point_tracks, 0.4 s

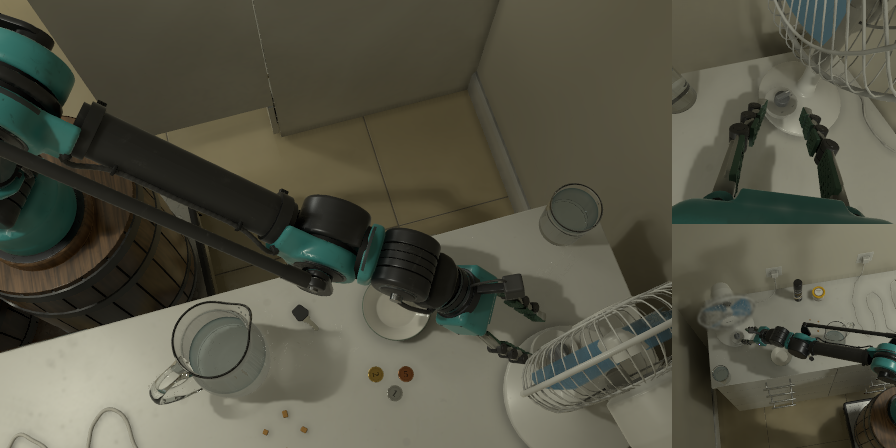R 272 157 998, 73 42 54, -29 91 -30, 50. Camera 1106, -2 -32 -95
0: (473.7, 303.4, 0.933)
1: (531.7, 310.1, 1.008)
2: (521.2, 357.4, 0.987)

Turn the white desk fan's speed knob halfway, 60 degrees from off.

0: (489.6, 311.7, 0.951)
1: (545.4, 317.7, 1.026)
2: (535.4, 364.3, 1.005)
